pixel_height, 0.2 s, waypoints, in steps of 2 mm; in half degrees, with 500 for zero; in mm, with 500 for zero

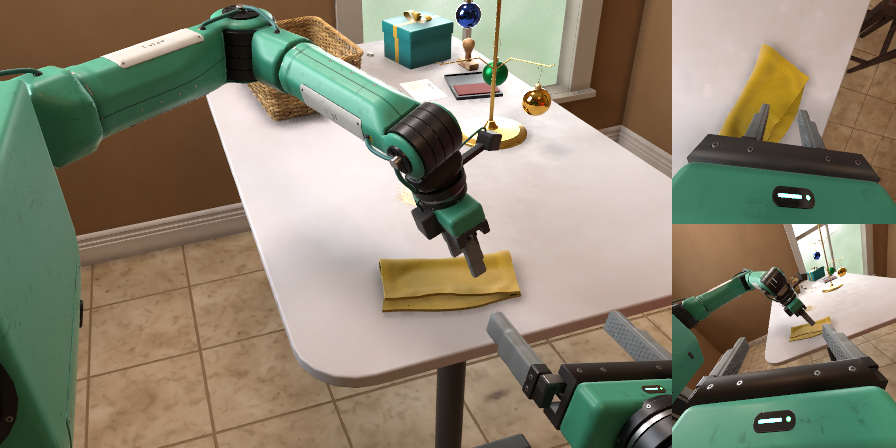R 169 400 425, -26 7 96, 94 26 23, 110. L 146 553 739, 31 94 12, 39 -1 -92, 43. Camera 1373, -4 55 83, 100 7 0

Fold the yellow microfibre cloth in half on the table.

R560327487 L451257411500519497500
